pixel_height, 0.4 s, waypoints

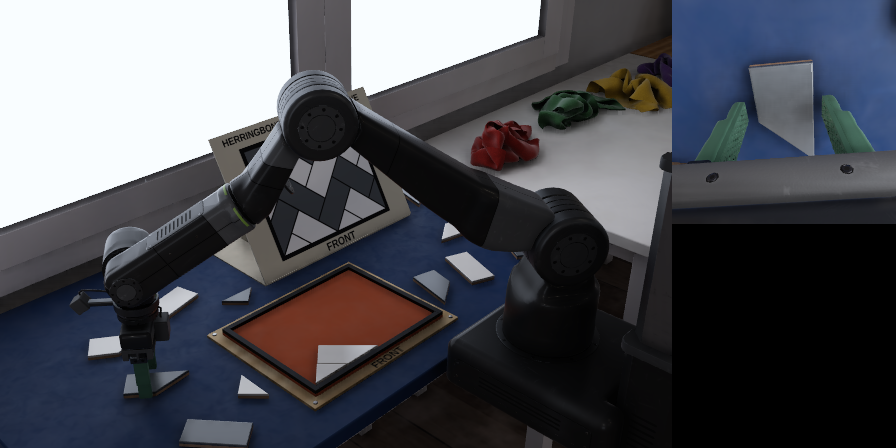R -319 880 1124, 0 100 0, -9 0 100, 64. Base. Camera 903, -1 47 88, 100 1 0

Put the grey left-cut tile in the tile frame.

R147377019500500500481 B500500500
